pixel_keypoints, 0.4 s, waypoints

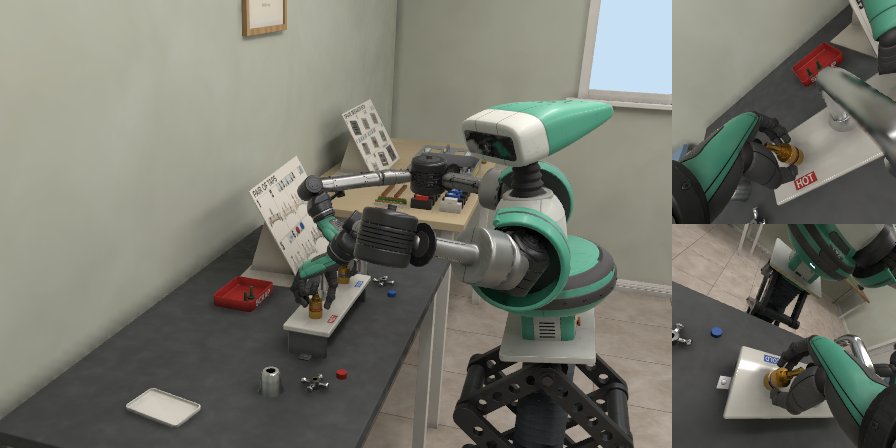R 20 114 1823, -3 95 32, 79 22 -58, 34, tips 15 22 124, 23 71 125, 6 71 125, -10 40 66, -21 39 60. L -44 177 1635, -1 94 33, 95 11 -28, 35, tips 15 -22 125, 24 -71 125, 6 -71 125, -10 -40 66, -22 -39 59. Base. Camera 812, 2 -94 -33

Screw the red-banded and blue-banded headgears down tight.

R508499500498565490515564511t500500500i501499500m501500500r500500499l500500500 L480541501489611512470618489t500500500i500500500m500499500r500500500l500500500 B500500500
